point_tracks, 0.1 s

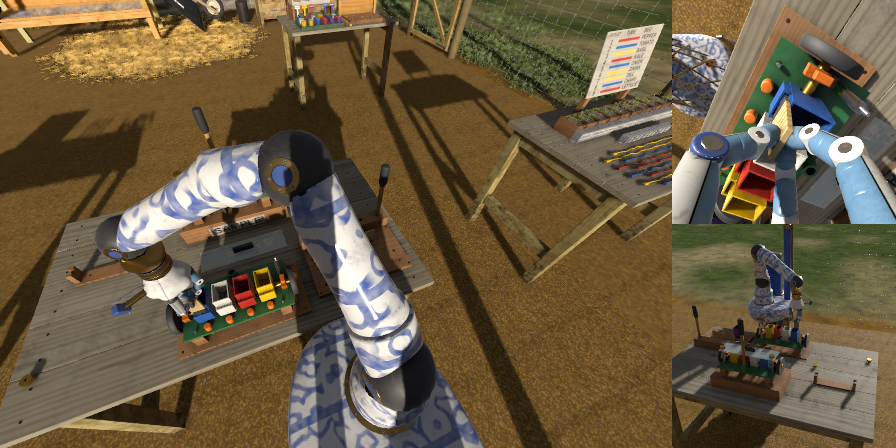R -349 180 626, -1 63 77, -35 -72 59, 0, tips 0 -11 145, 5 4 145, -4 4 145. Base. Camera 784, 0 -64 -77
0: (163.7, 274.3, 0.533)
1: (188.9, 302.3, 0.620)
2: (188.7, 294.8, 0.632)
3: (0.000, -0.011, 0.145)
4: (0.005, 0.004, 0.145)
5: (-0.004, 0.004, 0.145)
base: (0.000, 0.000, 0.000)

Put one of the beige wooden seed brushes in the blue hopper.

0: (165.6, 275.8, 0.538)
1: (190.6, 310.1, 0.614)
2: (190.0, 289.6, 0.647)
3: (0.000, 0.016, 0.127)
4: (-0.026, -0.015, 0.114)
5: (0.026, -0.015, 0.115)
